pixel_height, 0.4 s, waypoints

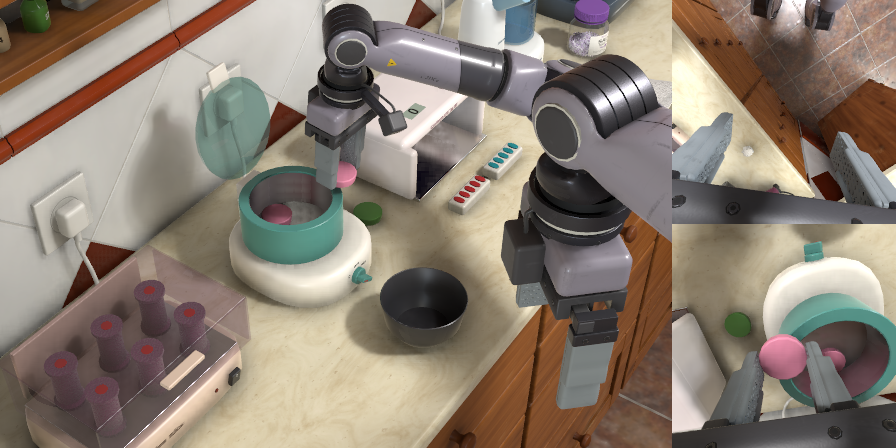R -15 861 1106, -8 99 6, -61 0 -80, 42. L 154 592 545, 0 100 0, 15 0 -99, 94. Camera 1003, -1 66 76, 100 2 0

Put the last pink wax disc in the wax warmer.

R292180141502500502494 L555338411
